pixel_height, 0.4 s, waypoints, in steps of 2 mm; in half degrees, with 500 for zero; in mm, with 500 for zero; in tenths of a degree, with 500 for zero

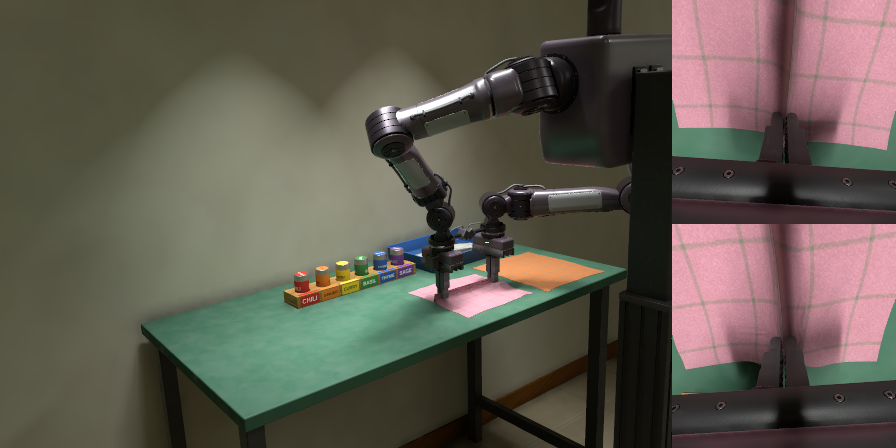R 404 568 1640, 0 100 0, -56 0 83, 3. L 247 567 1534, 0 100 0, 55 0 -83, 2. Base. Camera 1412, -1 23 97, 100 6 0

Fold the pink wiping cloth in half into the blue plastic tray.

R492272429500500500498 L442287429500500501498 B500500500
